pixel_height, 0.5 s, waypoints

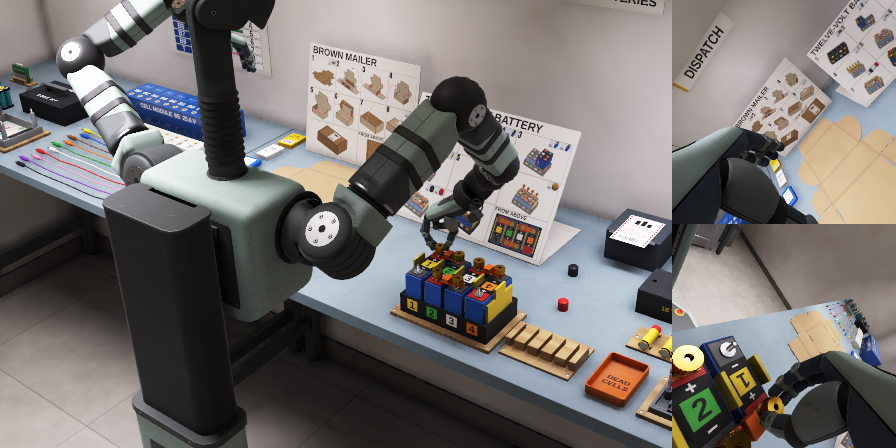R 157 961 1566, -1 100 0, -90 -1 44, 13, tips 12 27 104, 20 51 105, 5 54 105, -8 34 50. L -256 687 1867, 0 100 0, -63 0 -78, 81, tips 13 10 103, 18 -89 104, 3 -89 105, -11 -90 102. Base. Camera 1087, -3 50 87, 100 6 0

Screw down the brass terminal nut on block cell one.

R438243127500629499487t501516495i499493498m500490496r500501498 L235074401 B500500500
